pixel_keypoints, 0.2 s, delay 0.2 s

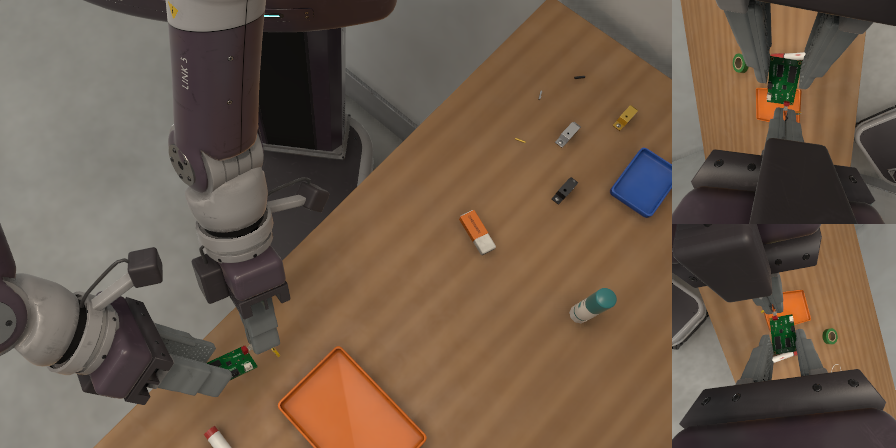R -130 144 642, 65 35 68, 50 47 -73, 34. L -77 116 672, 11 81 58, -46 -48 75, 5. Camera 1695, -1 -34 -94

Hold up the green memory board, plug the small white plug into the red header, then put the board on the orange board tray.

R264670500363691494378733506 L401531499419657497426674502
